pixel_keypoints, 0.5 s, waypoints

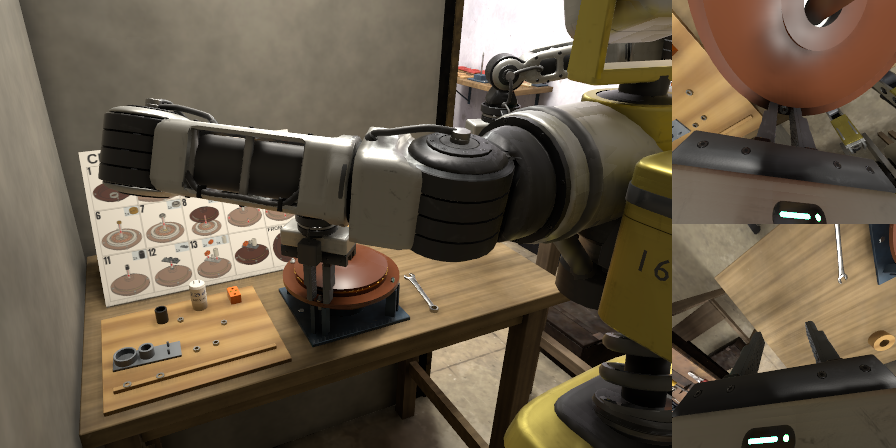R 305 -84 982, 1 90 43, -99 5 -9, 58. L -27 116 828, 1 91 42, 93 14 -33, 18. Base. Camera 542, -1 -91 -42

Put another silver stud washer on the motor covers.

R660346500671434500633437500 L478487486491589487470583487 B500500500
